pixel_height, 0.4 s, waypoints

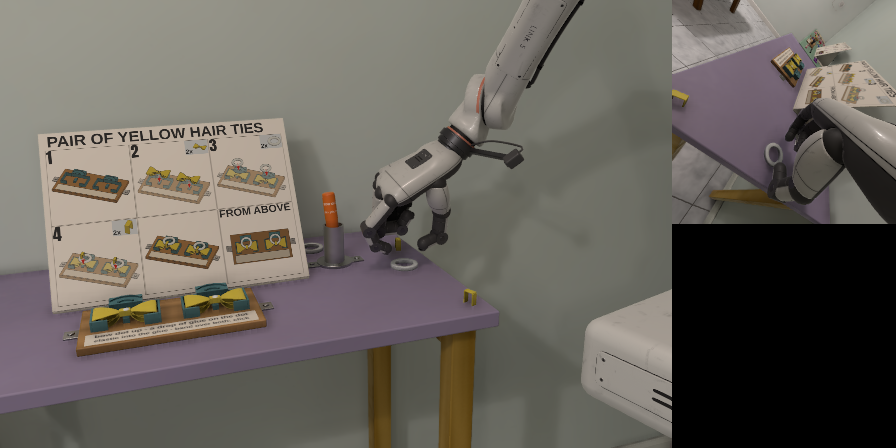R 107 367 1034, -9 98 19, -95 -3 -31, 29, tips 23 31 155, 23 101 157, 9 62 105, -14 57 94, -30 55 84. Base. Camera 393, -1 29 96, 100 3 0

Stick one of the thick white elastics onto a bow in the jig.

R402257015500500500501i499500500m501500500r500501500l500500499 B500500500
